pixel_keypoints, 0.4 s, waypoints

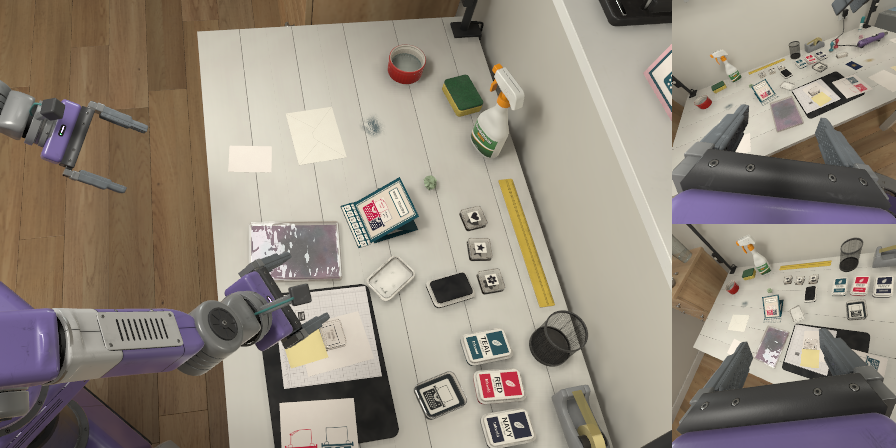R -54 97 1003, 45 -16 88, 54 83 -12, 94. L -335 -108 1113, 85 32 42, -29 95 -13, 94. Camera 1297, 8 -47 -88

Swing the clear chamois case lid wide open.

R441596657447542651484624651 L218357500
